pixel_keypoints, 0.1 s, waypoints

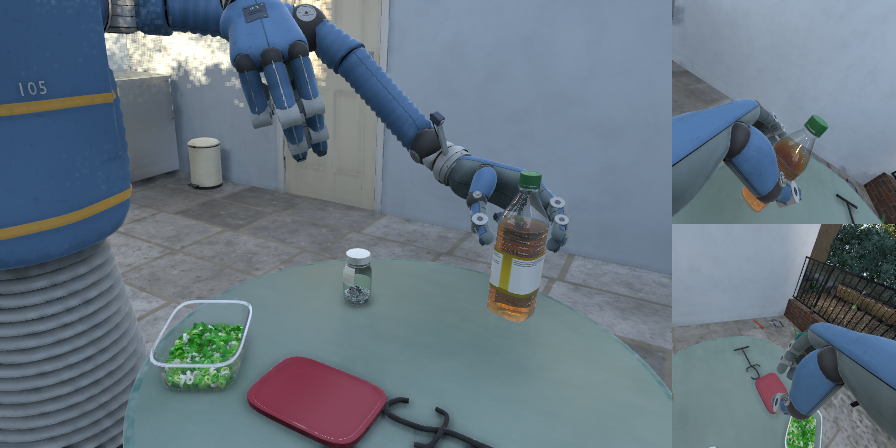R -45 -129 763, 24 91 34, 11 32 -94, 45, tips 26 39 198, 42 110 199, 11 110 200, -18 64 106. L 340 19 937, -4 75 -67, -100 -2 3, 99, tips 27 -12 198, 42 -138 200, 11 -137 200, -19 -64 106. Camera 1233, 1 -93 -36

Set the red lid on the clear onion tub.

R448247498468363501471375495t500500500i501500500m500500500r500501498 L670444502647510504715513502t500500500i500500500m500499500r500500499
